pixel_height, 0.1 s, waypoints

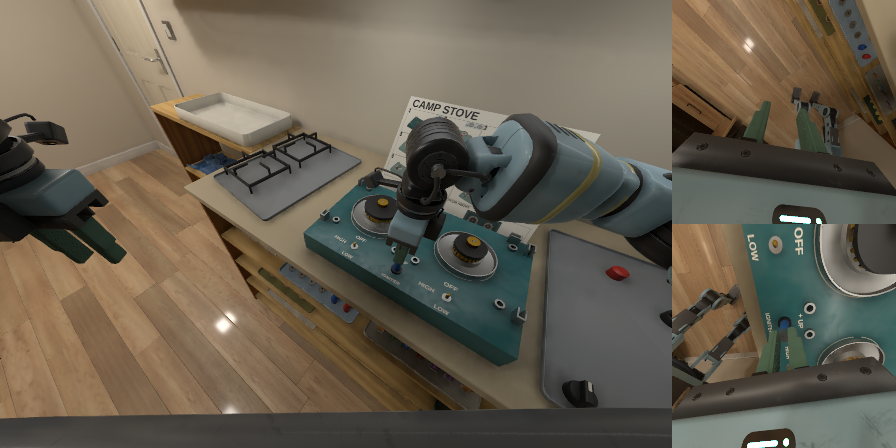R 125 351 259, 0 100 -1, 49 1 87, 12. L -332 251 187, 0 100 0, 100 0 -1, 38. Base. Head -1 46. Camera 472, 0 72 69, 100 0 0

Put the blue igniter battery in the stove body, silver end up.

R398258105501501502488 L096252220500499500500 B500500500 E502500
